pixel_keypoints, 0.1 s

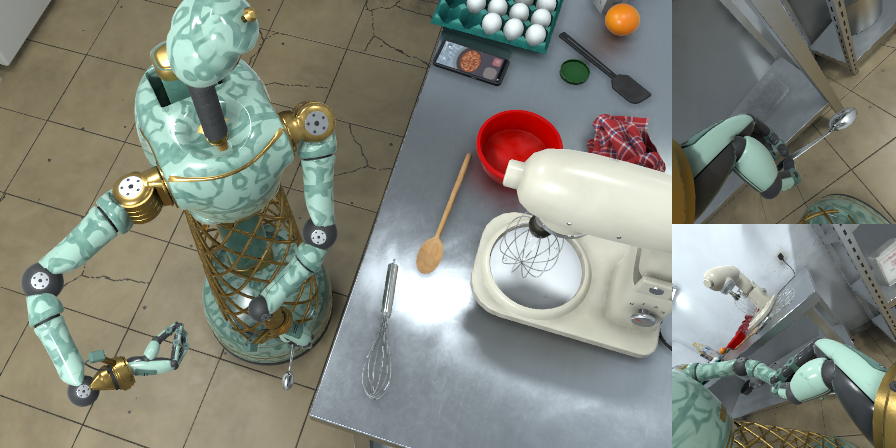R -301 200 1418, 39 -81 44, 89 45 3, 0, tips 11 34 104, 18 40 105, 3 41 105. L -95 282 1752, -14 35 93, -96 -27 -4, 0, tips 15 -28 91, 16 -44 92, 5 -33 62. Camera 2273, -3 -44 -90

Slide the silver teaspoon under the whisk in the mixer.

R309735486335646487344653487t500503499i501501500m500500500 L463656489t501491496i502508495m500500500
